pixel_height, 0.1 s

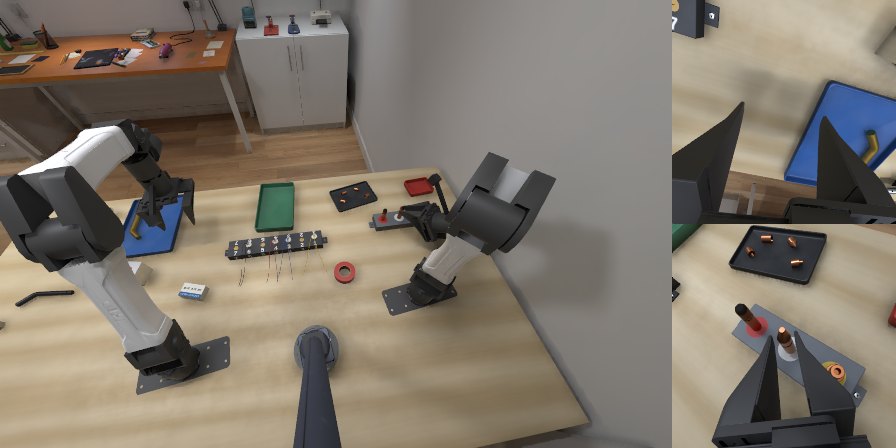R 210 565 457, -63 60 49, 62 2 78, 21. L -439 534 382, 1 100 -3, -97 0 -26, 75. Camera 635, 0 81 58, 100 0 0

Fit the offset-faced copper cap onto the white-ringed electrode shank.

R405207082500500501500
